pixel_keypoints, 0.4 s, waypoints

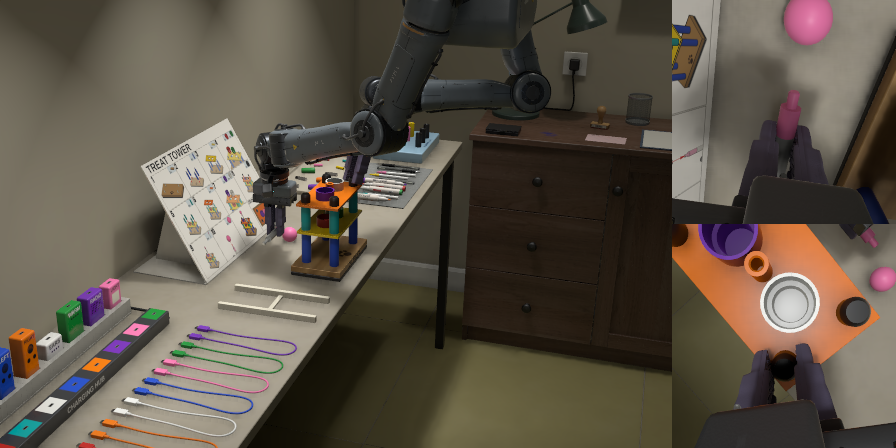R 41 -110 2234, -26 96 14, -66 -28 69, 21. L -145 14 2272, 0 93 37, 95 12 -28, 14. Base. Camera 926, 0 -93 -37

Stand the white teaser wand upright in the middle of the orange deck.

R529357500524435498510426502 L438437500445508500434506500 B500500500
